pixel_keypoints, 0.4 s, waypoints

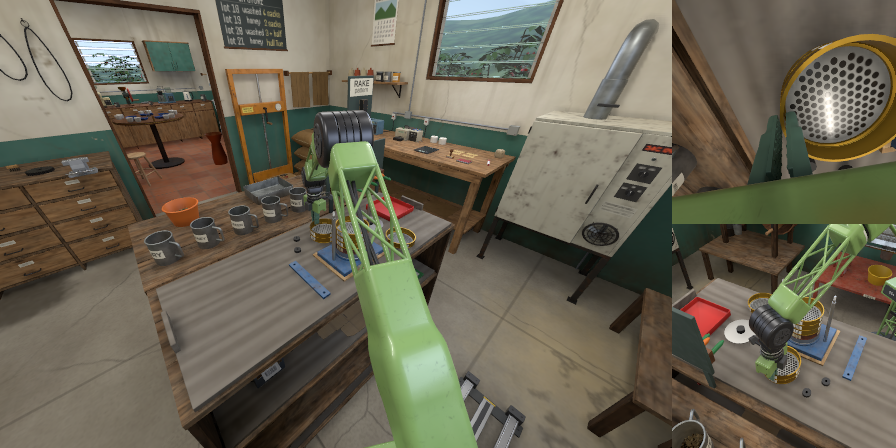R -97 -1 1155, 0 84 54, 65 41 -63, 8. Base. Head -10 33. Camera 681, 0 -84 -54

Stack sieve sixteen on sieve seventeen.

R478465499476496503482501495
